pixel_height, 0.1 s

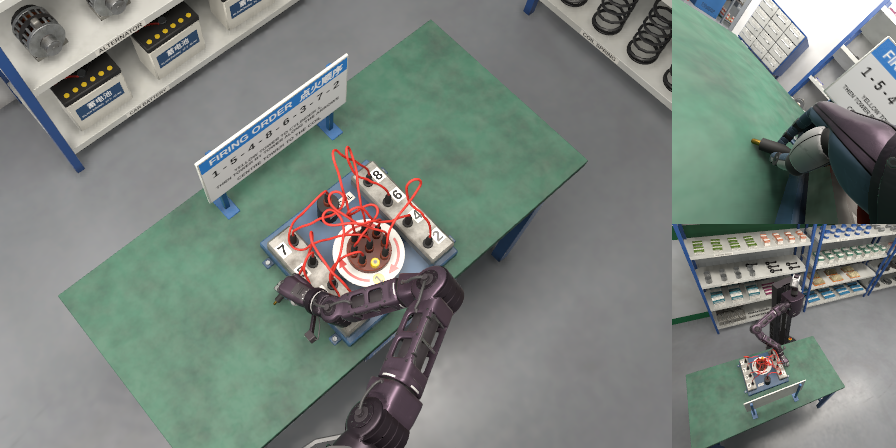R -110 1718 507, -28 93 22, -78 -35 52, 2, tips 13 30 104, 13 52 105, 6 37 59, -8 34 53, -16 33 47. Base. Camera 1744, 1 93 38, 100 -1 0

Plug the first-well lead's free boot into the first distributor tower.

R284293025499500501498t501513495i502487495m500500498r499500498l499500499 B500500500
